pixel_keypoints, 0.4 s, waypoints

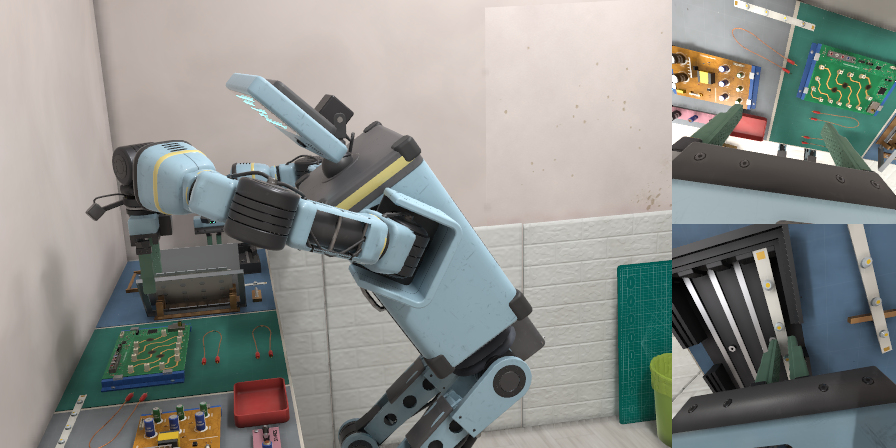R -365 94 2186, 5 97 22, -98 9 -17, 13. L -334 95 1315, 6 97 24, -15 -23 96, 110. Base. Camera 1411, -6 -97 -24

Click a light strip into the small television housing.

R376492500383549501376549502 L309481500 B500500500
